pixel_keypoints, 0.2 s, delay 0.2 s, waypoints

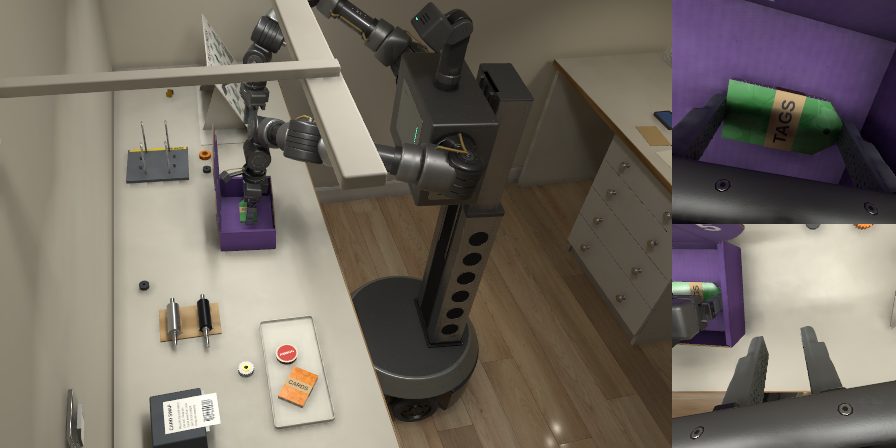R -261 -303 1947, -19 79 58, -38 -61 70, 31. L -263 -46 1941, -21 72 66, -14 -69 71, 96. Base. Camera 1341, 7 -72 -69

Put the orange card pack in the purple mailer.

R418294500 L417421492411447494413488490 B500500500
